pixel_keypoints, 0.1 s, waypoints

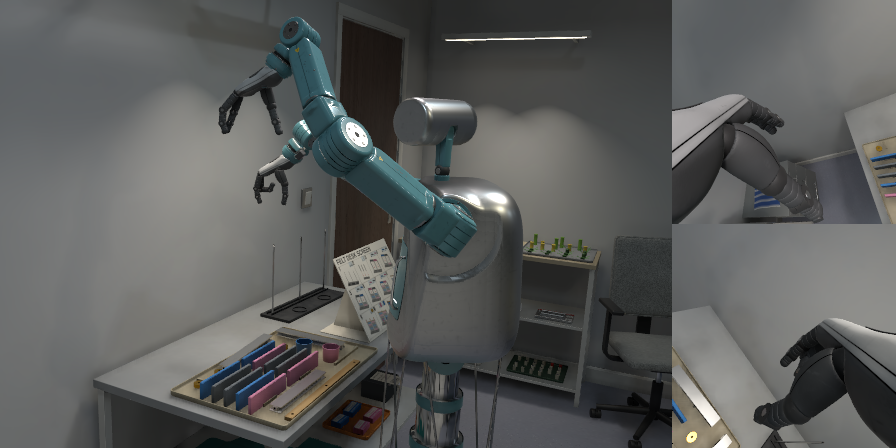R -195 -72 1772, -3 98 20, -98 -7 17, 41, tips 15 6 124, 15 79 126, 6 44 74. L -186 -212 1328, -3 98 18, 100 5 -6, 96, tips 15 12 123, 21 -106 124, 4 -106 125. Base. Camera 750, 4 -98 -18

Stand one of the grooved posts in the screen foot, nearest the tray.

R433441515441502515425500514t501510500i501490499m500500500 L416274500442358500391355500 B500500500
